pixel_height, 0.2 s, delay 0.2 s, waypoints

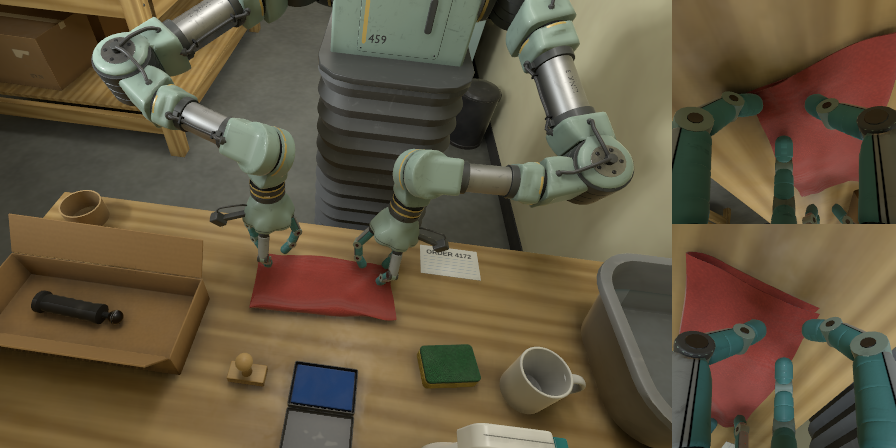R -92 625 465, -2 100 -8, 12 9 99, 37, tips 0 -26 147, 23 13 147, -23 13 147. L 125 654 451, -19 97 -15, 18 -12 -98, 43, tips 0 29 147, 26 -15 146, -26 -15 147. Camera 676, 5 75 65, 100 -6 0

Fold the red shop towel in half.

R273248062510486499499t500500500i501501500m501500499 L377267019500500499507t500500500i509494503m500500500
